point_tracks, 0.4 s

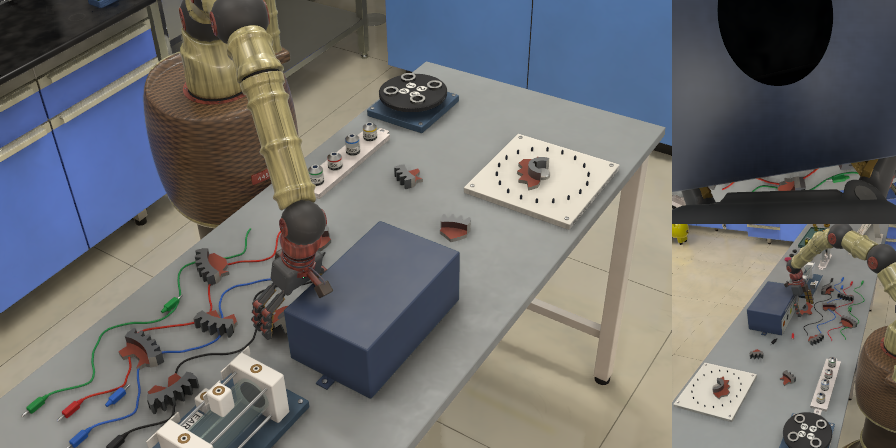R -94 184 1849, -12 67 73, -73 44 -53, 132. Base. Camera 1304, -7 -78 -62
0: (294.2, 276.4, 1.762)
1: (316.3, 295.7, 1.889)
2: (260.1, 332.3, 1.809)
base: (0.000, 0.000, 0.000)

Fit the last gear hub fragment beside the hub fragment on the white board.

0: (294.5, 276.8, 1.762)
1: (313.3, 298.1, 1.885)
2: (263.7, 330.3, 1.814)
